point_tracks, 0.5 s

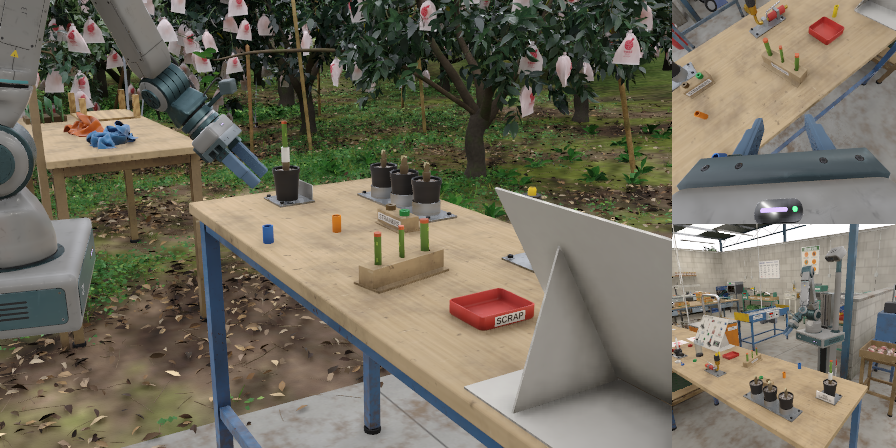R -146 -89 1374, 71 69 17, -12 35 -93, 58. Base. Camera 480, -2 -96 -27
0: (206.5, 127.2, 1.354)
1: (259.4, 167.9, 1.410)
2: (250.3, 180.1, 1.338)
base: (0.000, 0.000, 0.000)

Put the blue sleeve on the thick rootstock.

0: (214.6, 139.6, 1.408)
1: (252.4, 182.1, 1.486)
2: (257.6, 191.2, 1.422)
